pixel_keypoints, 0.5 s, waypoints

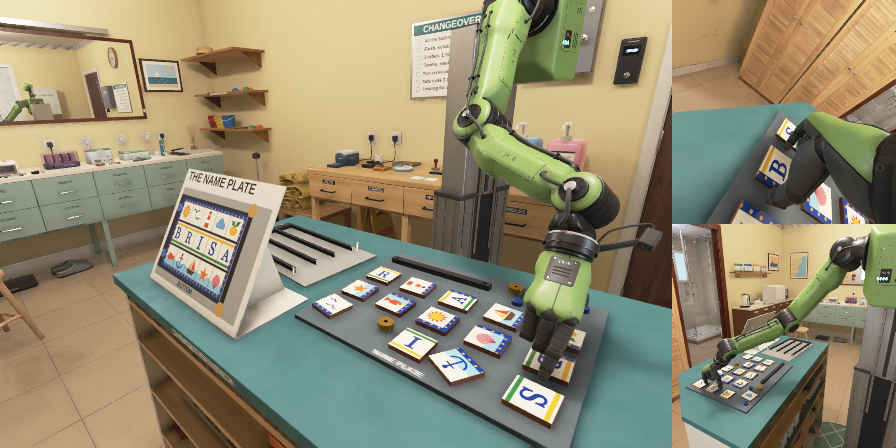R 299 181 486, 0 94 35, -65 26 -71, 42, tips 15 8 124, 15 86 125, 6 44 75, -10 40 66. Base. Camera 367, -3 -95 -32

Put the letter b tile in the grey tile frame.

R728588513715685504707718511t500503500i500498500m500500500r500500500 B500500500
